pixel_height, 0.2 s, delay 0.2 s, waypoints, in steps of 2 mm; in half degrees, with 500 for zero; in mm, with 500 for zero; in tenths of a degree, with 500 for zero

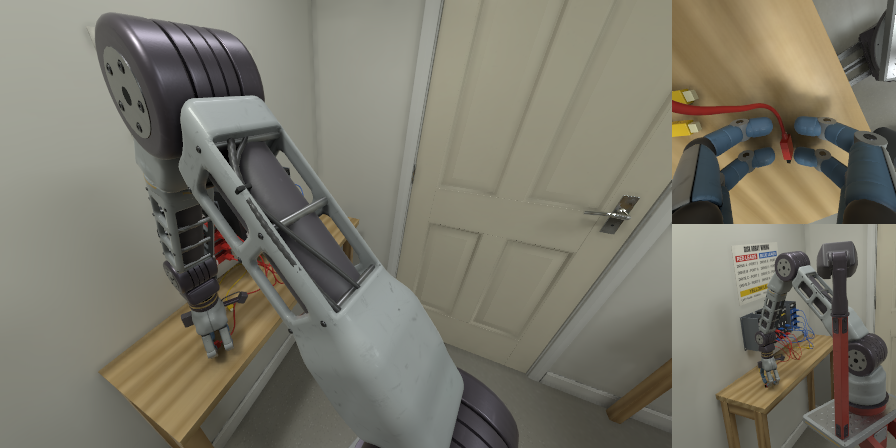R -301 584 378, -1 100 0, 53 0 -85, 21, tips 18 -18 131, 18 18 130, -18 18 130, -18 -18 131. Base. Camera 1414, 0 51 86, 100 0 0

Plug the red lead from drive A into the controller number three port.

R199346423506500490499t500499500i500500500m500501500r500499499 B500500500
